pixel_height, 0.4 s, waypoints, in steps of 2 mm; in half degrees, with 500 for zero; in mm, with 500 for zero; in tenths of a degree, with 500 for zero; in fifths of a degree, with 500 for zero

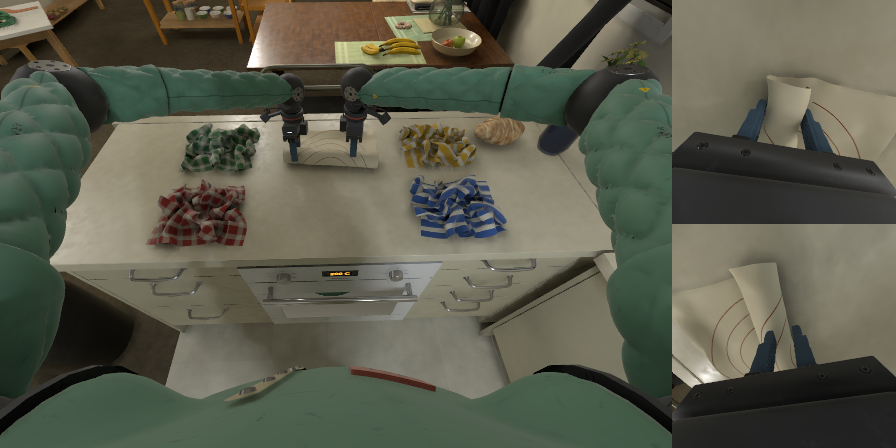R 57 591 699, 0 100 0, -9 0 -100, 24. L -138 640 739, -1 99 -17, 9 17 98, 47. Base. Head 0 55. Camera 1581, 0 82 57, 100 0 0

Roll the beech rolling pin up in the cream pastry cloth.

R353149495 L296151470471500503492 B500500500
